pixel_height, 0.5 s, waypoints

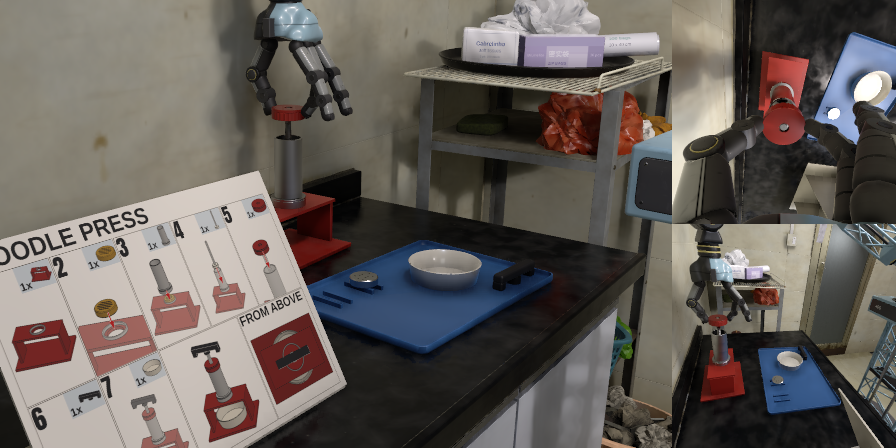R -80 256 1527, 3 100 -2, 88 -3 -48, 52, tips 0 -39 176, 30 98 175, 0 37 178, -30 96 176. Camera 537, 0 30 95, 100 -1 0

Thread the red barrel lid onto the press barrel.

R288105277501500501486t500518496i500500500m500473493r500500500
